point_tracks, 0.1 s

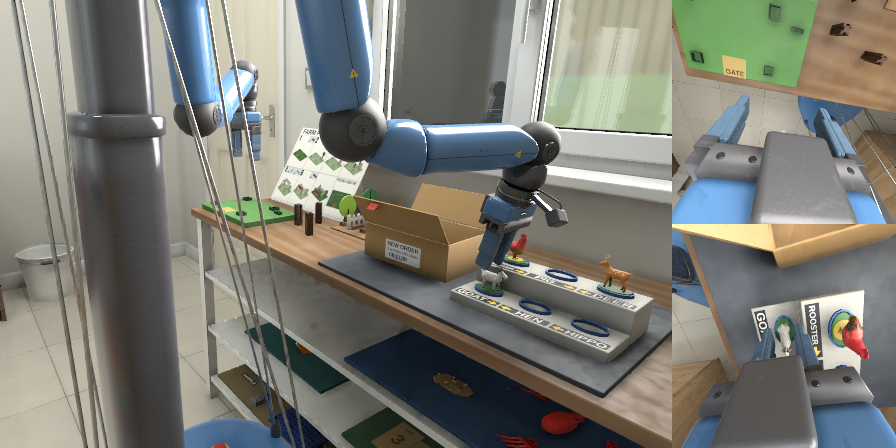R 288 65 850, -19 88 44, 77 -15 62, 30. L -263 -203 1330, -2 96 27, 64 22 -74, 94. Base. Camera 372, 3 -96 -26
0: (512.4, 199.8, 0.797)
1: (481.7, 260.3, 0.834)
2: (496.7, 255.0, 0.866)
10: (244.0, 111.2, 1.298)
11: (255.1, 155.7, 1.288)
12: (235.8, 151.4, 1.372)
base: (0.000, 0.000, 0.000)

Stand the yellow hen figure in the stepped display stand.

0: (498.8, 175.1, 0.815)
1: (471.9, 236.7, 0.850)
2: (488.0, 232.6, 0.880)
10: (243.8, 111.3, 1.298)
11: (255.0, 155.7, 1.288)
12: (235.7, 151.5, 1.372)
